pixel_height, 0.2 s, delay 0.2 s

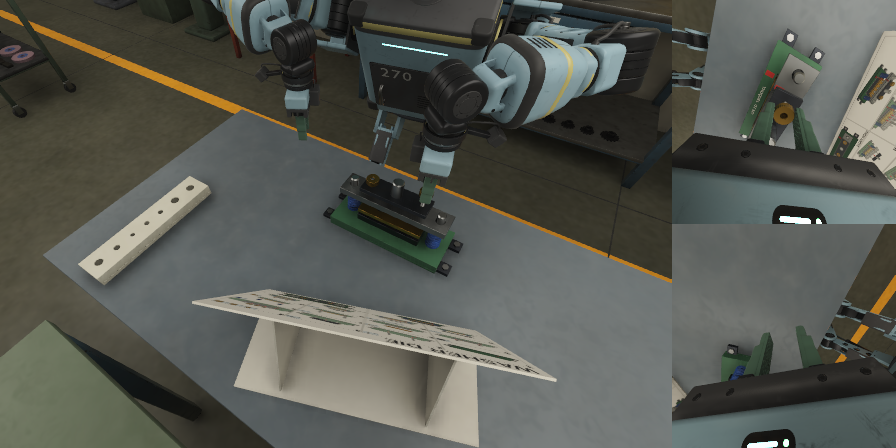R -90 519 696, 0 100 0, 6 0 100, 33. L 169 482 451, 0 100 0, -31 0 -95, 27. Base. Camera 650, -1 79 61, 100 2 0

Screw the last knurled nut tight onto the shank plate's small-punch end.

L425192164501500501473 B500500500
